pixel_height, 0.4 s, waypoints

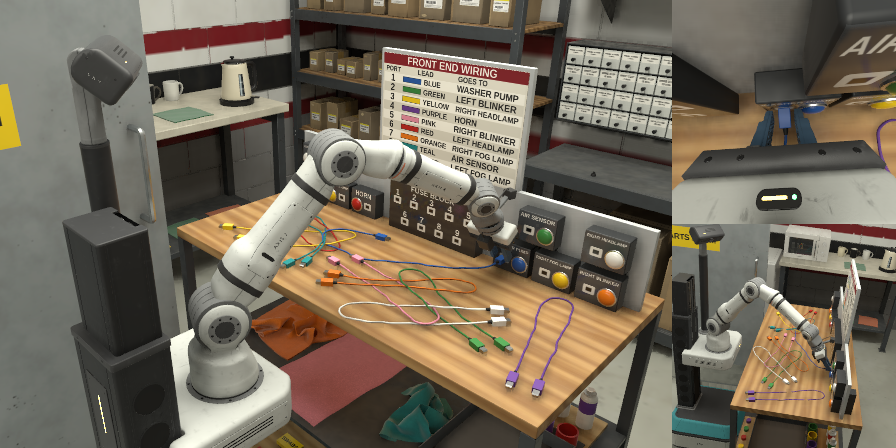R 413 696 1363, 39 84 39, 71 0 -71, 29. Base. Camera 748, 0 41 91, 100 0 0

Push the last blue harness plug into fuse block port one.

R481235100500515500500 B500500500
